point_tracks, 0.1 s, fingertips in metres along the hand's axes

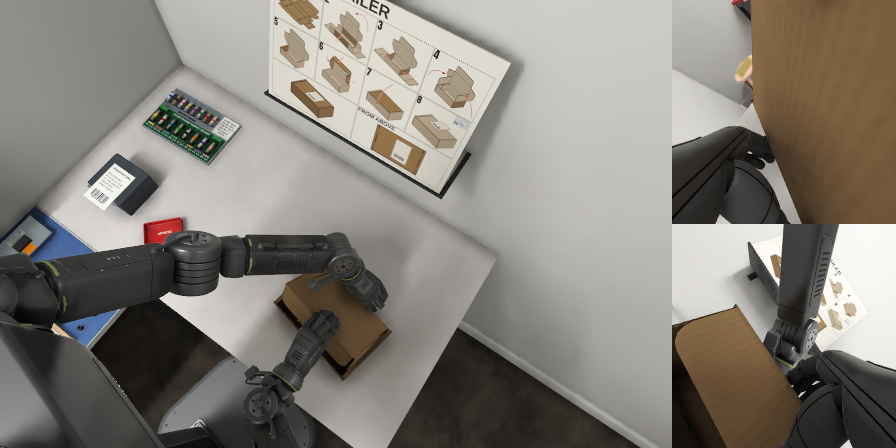R -28 223 943, 52 -19 83, 25 -90 -36, 64, tips 13 -3 103, 18 74 105, 3 74 105, -10 75 103, -23 76 91. L 57 167 1071, -5 17 98, -74 -67 8, 81, tips 12 14 102, 18 -94 102, 3 -92 104, -11 -92 101, -24 -90 84. Base. Camera 1112, 0 -37 -93
0: (287.4, 351.3, 0.843)
1: (317.2, 342.9, 0.958)
2: (326.7, 310.9, 0.928)
3 thumb: (0.013, -0.003, 0.103)
4 index: (0.018, 0.074, 0.105)
5 middle: (0.003, 0.074, 0.105)
6 ring: (-0.010, 0.075, 0.103)
7 little: (-0.023, 0.076, 0.091)
10: (364.4, 290.5, 0.953)
11: (343.2, 277.5, 1.075)
12: (374.0, 305.9, 1.067)
13 thumb: (0.012, 0.014, 0.102)
14 index: (0.018, -0.094, 0.102)
15 middle: (0.003, -0.092, 0.104)
16 ring: (-0.011, -0.092, 0.101)
17 little: (-0.024, -0.090, 0.084)
base: (0.000, 0.000, 0.000)

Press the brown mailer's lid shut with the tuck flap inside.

0: (287.5, 351.8, 0.845)
1: (317.5, 342.7, 0.959)
2: (326.5, 311.5, 0.929)
3 thumb: (0.012, 0.001, 0.104)
4 index: (0.018, 0.072, 0.105)
5 middle: (0.004, 0.072, 0.105)
6 ring: (-0.010, 0.073, 0.103)
7 little: (-0.023, 0.074, 0.091)
10: (364.3, 290.7, 0.953)
11: (343.2, 277.7, 1.075)
12: (373.9, 306.0, 1.067)
13 thumb: (0.014, 0.013, 0.103)
14 index: (0.019, -0.101, 0.097)
17 little: (-0.024, -0.091, 0.084)
